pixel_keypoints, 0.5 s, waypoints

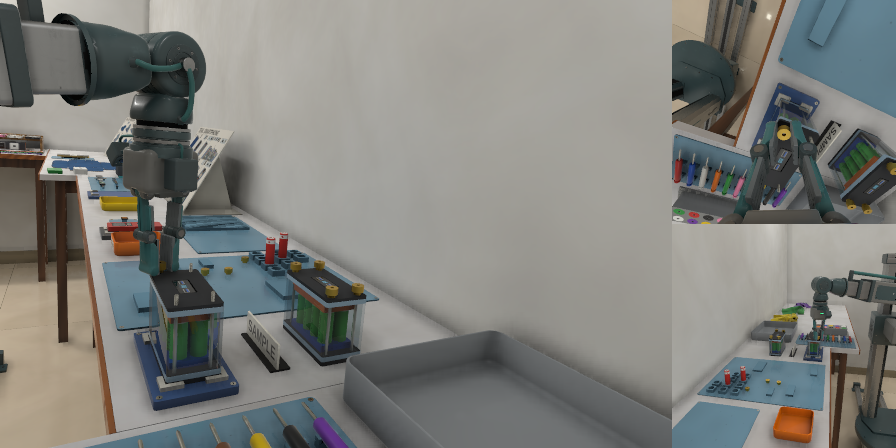R -215 43 565, -9 98 19, 56 -10 82, 15. Base. Camera 1086, 9 -98 -19

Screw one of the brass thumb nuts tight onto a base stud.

R326406500313550530335555471 B500500500
